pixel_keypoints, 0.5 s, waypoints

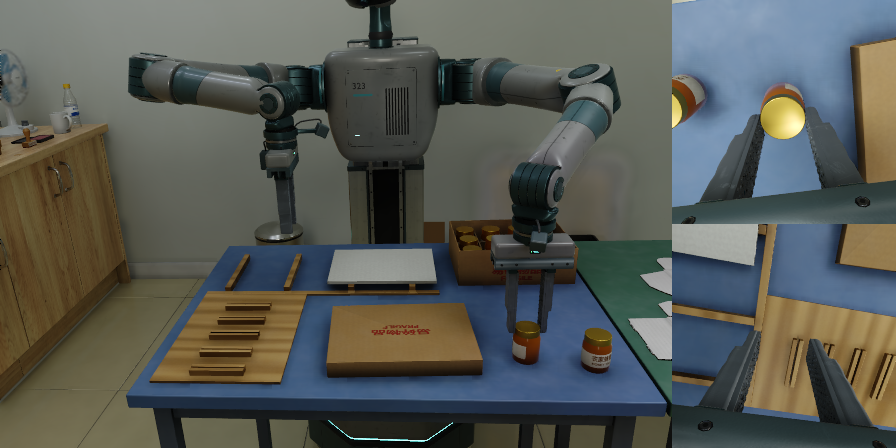R -101 -2 1228, 5 94 34, -7 35 -94, 47. L 341 179 1031, 5 94 35, -100 2 9, 42. Base. Camera 603, -5 -94 -35

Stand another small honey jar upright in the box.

R447416500 L697468473678565473707564475 B500500500
